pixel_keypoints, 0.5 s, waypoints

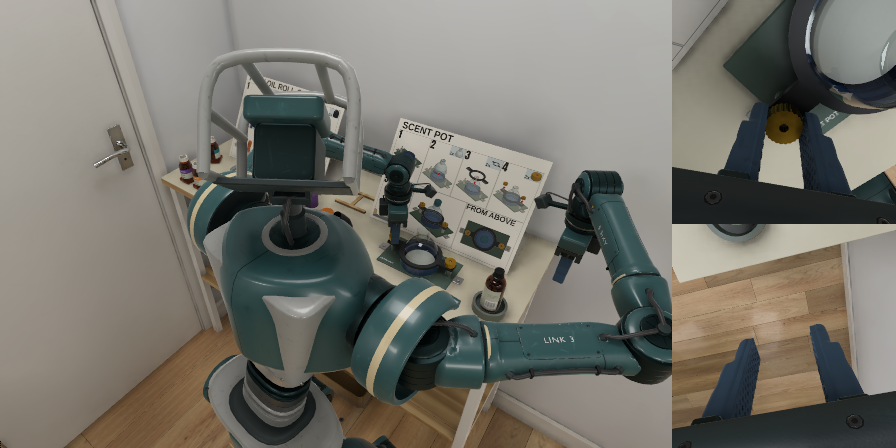R 474 95 937, 2 77 64, 60 -52 61, 40. L 157 30 1204, 2 77 63, -5 63 -77, 25. Base. Camera 855, -2 -77 -64

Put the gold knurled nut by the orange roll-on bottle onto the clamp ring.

R743501500720579500728554500 L559462502558527496557504506 B500500500
